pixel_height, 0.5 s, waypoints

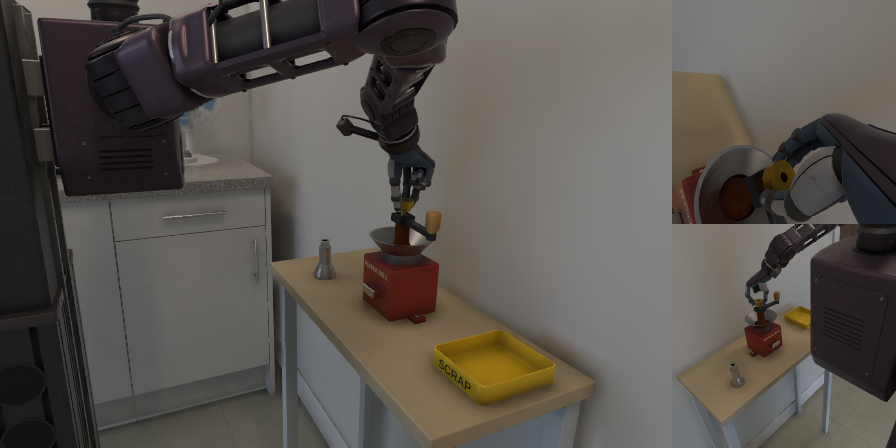R 120 188 793, 0 100 0, 57 0 82, 25, tips 13 20 104, 20 57 105, 6 58 105, -9 36 47, -18 35 43. Base. Camera 386, 0 28 96, 100 -1 0

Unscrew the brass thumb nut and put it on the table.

R403194212500499500485t501521493i499491498m499489496r500500500l500500500 B500500500
